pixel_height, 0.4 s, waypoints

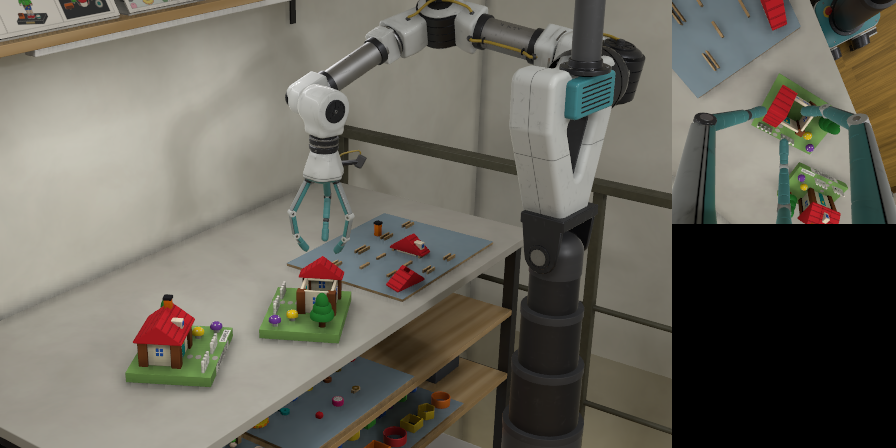R -27 851 2023, -2 100 1, -13 1 -99, 59, tips 0 -37 200, 31 18 199, -31 18 199. Base. Camera 1001, 0 37 93, 100 0 0

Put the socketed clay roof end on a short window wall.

R321241154500500500501t500500500i500500500m500500500 B500500500
